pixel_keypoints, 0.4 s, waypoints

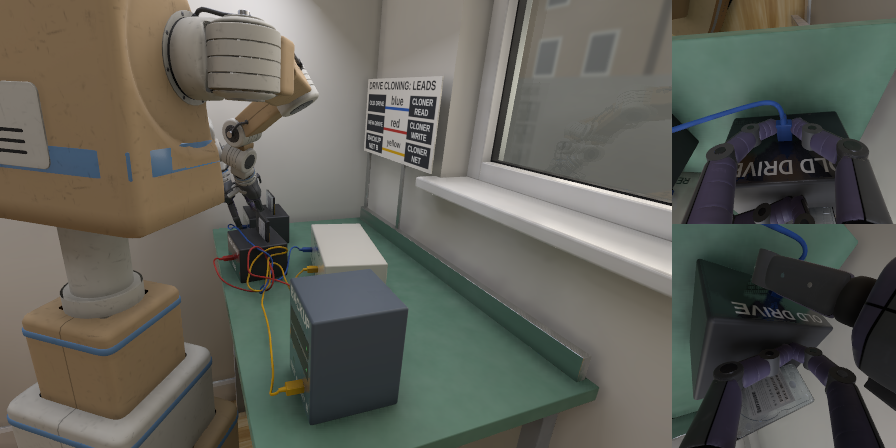R -249 -48 1164, -1 52 85, -66 -64 39, 0, tips 0 1 141, 0 10 147. L -298 5 1167, 24 88 42, -33 -33 89, 10, tips 0 14 145, 0 -13 146. Base. Camera 446, 4 -94 -33

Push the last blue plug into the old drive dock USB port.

R411425489423470483414456493t500476505i500512500 L385432488400482495401489482t500508500i500491501
